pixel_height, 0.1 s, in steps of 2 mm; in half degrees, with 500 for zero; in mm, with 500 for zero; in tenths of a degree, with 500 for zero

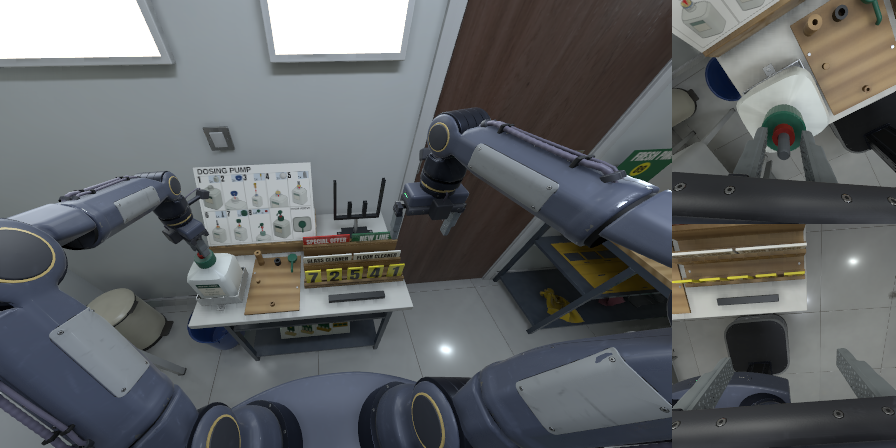R 191 372 347, 0 100 0, 99 0 11, 110. L -399 521 412, 0 100 0, 87 0 -49, 35. Base. Camera 1552, 0 71 70, 100 0 0

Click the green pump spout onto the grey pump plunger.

R419230590 L205241520500498501515 B500500500
